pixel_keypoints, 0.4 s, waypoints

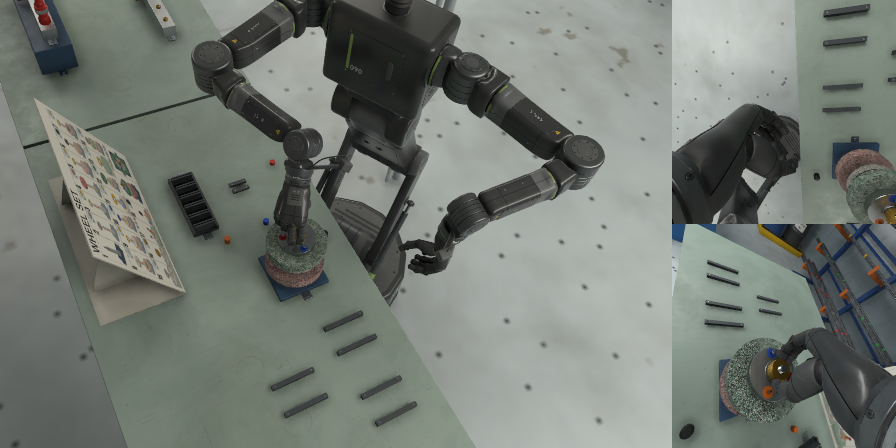R -92 19 1501, -10 56 82, -13 81 -57, 30, tips 14 24 124, 24 70 125, 6 69 125, -10 41 57, -21 40 52. L 173 77 1486, -75 5 66, -48 -73 -48, 40, tips 15 -19 124, 21 -74 125, 4 -75 125, -12 -75 122, -28 -77 109. Base. Camera 2294, 11 -56 -82

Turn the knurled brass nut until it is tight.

R465467500468507495455515505t504516496i499492498m500493498r500502500l500501499 L616545500567535501576559499t500500500i500501500m500500500r500500500l500500500 B500500500
